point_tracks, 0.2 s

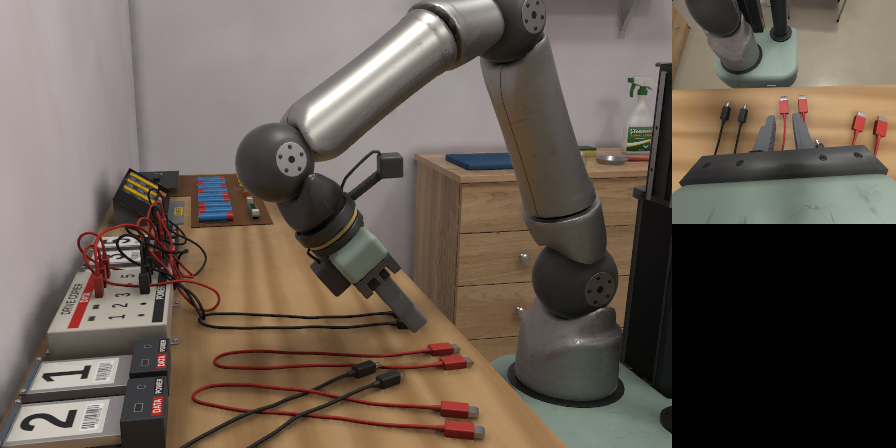R 78 97 757, 62 70 35, 26 24 -93, 24. Camera 335, 0 -97 -25
0: (339.0, 235.4, 0.714)
1: (399.8, 305.1, 0.777)
2: (414.2, 319.5, 0.736)

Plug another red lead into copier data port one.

0: (342.1, 240.4, 0.717)
1: (403.8, 307.9, 0.780)
2: (418.5, 322.5, 0.739)
